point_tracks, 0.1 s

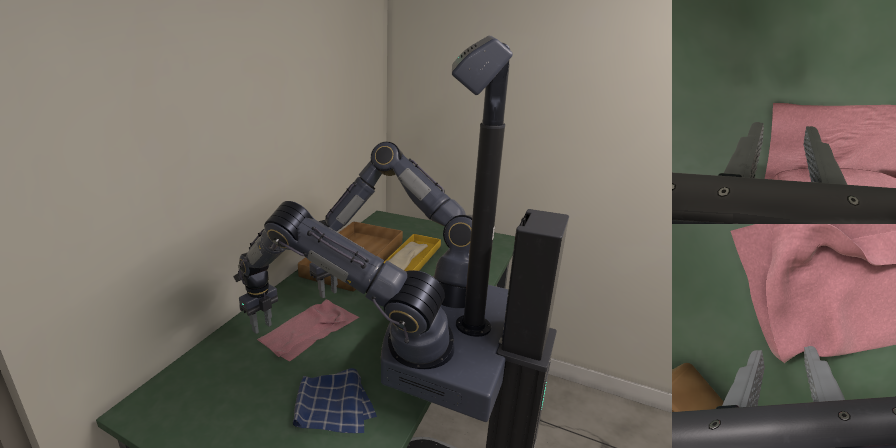R -27 233 1614, 4 92 40, -81 26 -52, 38. L -231 316 1455, 4 91 40, 72 -30 63, 38. Base. Camera 922, -4 -92 -40
0: (325.5, 259.8, 1.566)
1: (334.0, 287.7, 1.629)
2: (320.2, 293.4, 1.599)
10: (256.9, 291.4, 1.407)
11: (268.4, 320.3, 1.474)
12: (253.1, 328.5, 1.437)
base: (0.000, 0.000, 0.000)

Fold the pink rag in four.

0: (326.9, 258.9, 1.569)
1: (335.3, 286.8, 1.632)
2: (321.6, 292.4, 1.602)
10: (254.6, 291.6, 1.406)
11: (266.3, 320.5, 1.473)
12: (250.9, 328.7, 1.437)
